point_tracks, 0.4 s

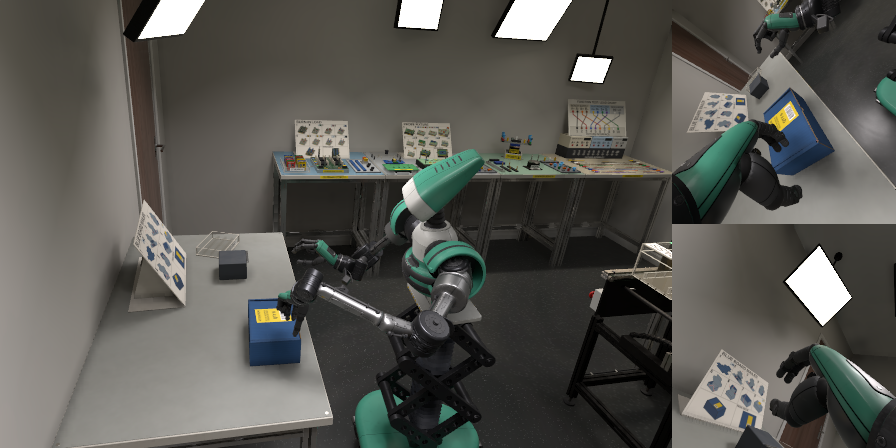R -135 115 1705, -95 19 24, -27 -90 -33, 31, tips 15 24 125, 24 70 126, 6 70 125, -10 40 66, -22 39 59. L -124 288 1370, -23 91 35, 27 41 -87, 58, tips 15 -10 124, 24 -84 125, 6 -84 125, -10 -40 66, -22 -39 60. Base. Camera 1845, 7 -92 -40
0: (329.1, 248.9, 1.676)
1: (299.5, 261.2, 1.713)
2: (295.3, 248.7, 1.697)
3: (0.015, 0.024, 0.125)
4: (0.024, 0.070, 0.126)
5: (0.006, 0.070, 0.125)
6: (-0.010, 0.040, 0.066)
7: (-0.022, 0.039, 0.059)
10: (300.5, 287.3, 1.328)
11: (294.7, 331.3, 1.336)
12: (289.6, 315.2, 1.404)
13: (0.015, -0.010, 0.124)
14: (0.024, -0.084, 0.125)
15: (0.006, -0.084, 0.125)
16: (-0.010, -0.040, 0.066)
17: (-0.022, -0.039, 0.060)
base: (0.000, 0.000, 0.000)

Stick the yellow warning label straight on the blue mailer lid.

0: (330.0, 242.8, 1.685)
1: (302.3, 260.4, 1.730)
2: (294.5, 237.2, 1.698)
3: (0.015, 0.003, 0.125)
4: (0.024, 0.092, 0.126)
5: (0.006, 0.091, 0.126)
7: (-0.021, 0.039, 0.059)
10: (303.2, 285.3, 1.308)
11: (297.9, 331.8, 1.309)
12: (291.5, 312.2, 1.392)
13: (0.015, -0.002, 0.124)
14: (0.024, -0.092, 0.126)
15: (0.006, -0.092, 0.125)
16: (-0.010, -0.040, 0.067)
17: (-0.021, -0.039, 0.059)
